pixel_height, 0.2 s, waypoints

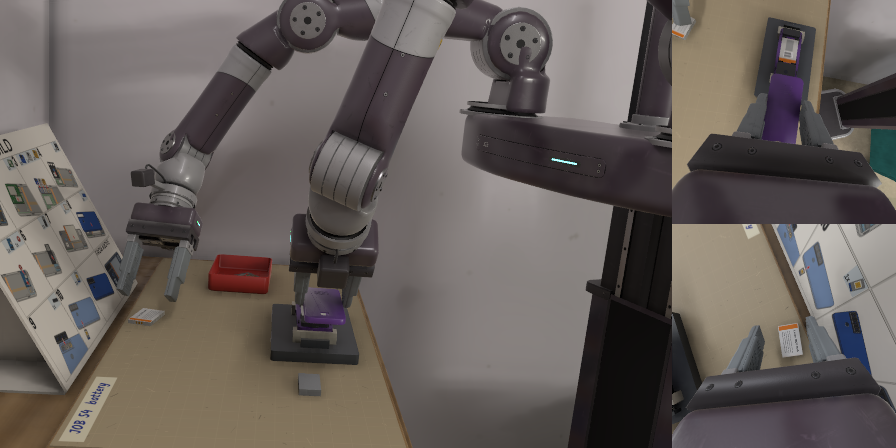R -241 328 997, -9 81 -59, -99 1 16, 60. L 7 269 858, -6 76 64, 100 1 7, 47. Base. Camera 391, 2 21 98, 100 -8 0

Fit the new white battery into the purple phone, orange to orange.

R146293053500500500488 L323291122500500500490
